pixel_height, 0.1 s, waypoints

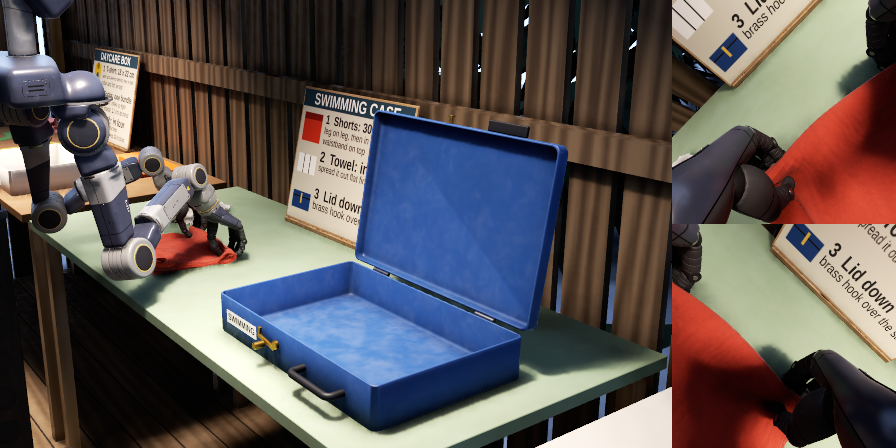R -302 699 2132, -8 99 -7, 77 11 63, 12, tips 17 40 120, 21 66 124, 4 68 124, -12 69 121, -28 71 110. L -413 700 2301, -9 99 -4, -89 -10 -45, 8, tips 17 -42 119, 21 -64 124, 4 -67 124, -13 -68 122, -28 -70 109. Base. Camera 716, 0 28 96, 100 1 0

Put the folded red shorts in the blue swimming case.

R220253015500499499488t501511496i499487497m500493499r500495500l500494500 L189234016500501499492t500493498i499509498m500505499r500504500l500505500 B500500500
